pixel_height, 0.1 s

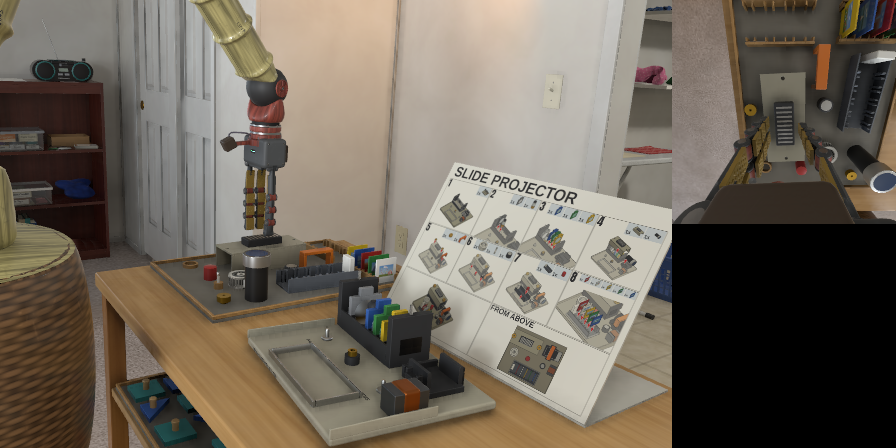R -140 338 1322, -2 100 -1, 57 0 -82, 46. Base. Camera 435, 1 24 97, 100 -5 0

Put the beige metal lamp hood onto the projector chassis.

R261226088501500500500 B500500500
